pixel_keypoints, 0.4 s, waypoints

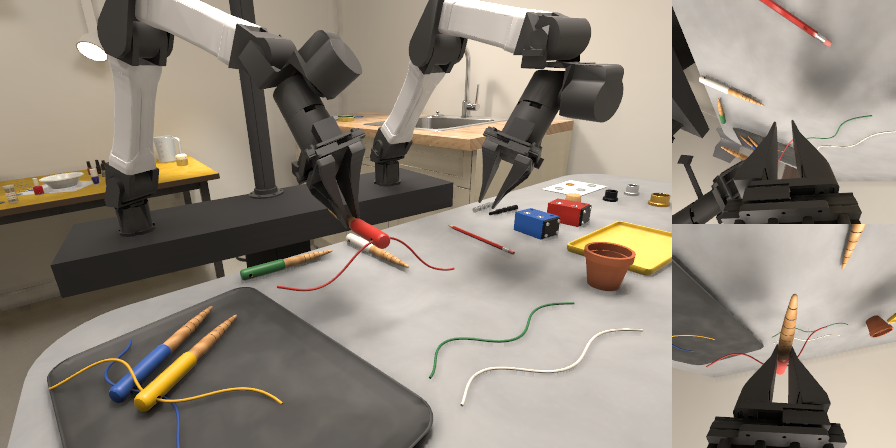R 19 -8 542, 46 88 -15, 87 -41 26, 15. L 254 -41 633, -45 88 15, 78 47 -41, 20. Camera 312, -6 -94 -34

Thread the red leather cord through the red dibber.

R452391459461516456483508442 L688363500
